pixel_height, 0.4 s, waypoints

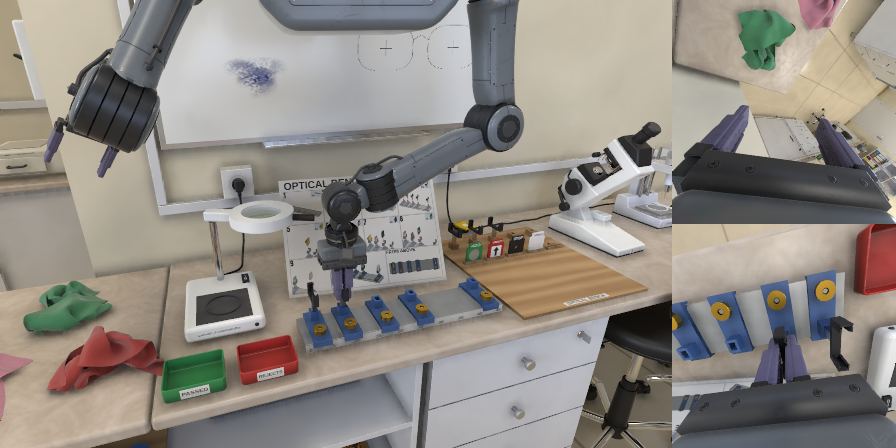R 6 477 756, 0 100 -1, -96 0 -29, 11. L -583 212 883, -56 82 -8, -65 -50 -58, 94. Base. Camera 562, -1 39 92, 100 2 0

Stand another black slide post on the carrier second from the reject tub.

R342292083500500500518 L075162351 B500500500
